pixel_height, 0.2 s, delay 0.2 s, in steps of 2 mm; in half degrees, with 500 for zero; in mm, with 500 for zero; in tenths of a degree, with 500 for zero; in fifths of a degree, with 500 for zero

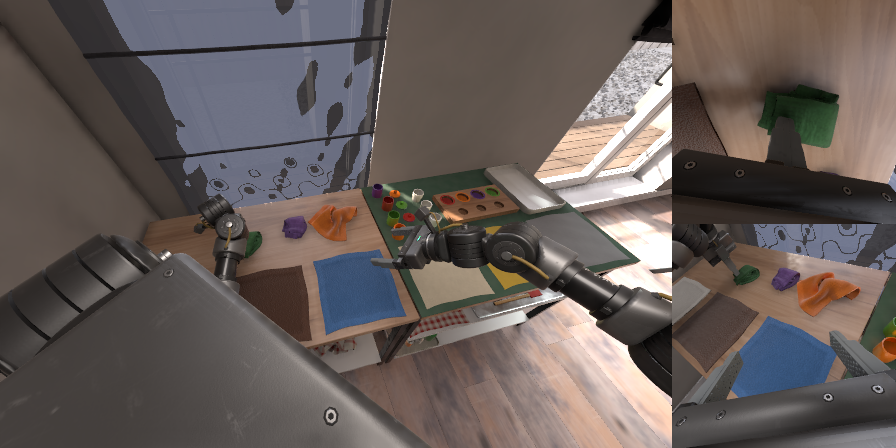R 138 531 384, -65 62 44, 56 0 83, 110. L -333 687 502, 1 99 14, 8 -14 99, 0. Base. Head 34 49. Camera 1455, 0 75 66, 100 0 0

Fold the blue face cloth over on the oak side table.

R386245462 L239251380500500500500 B500500500 E500500
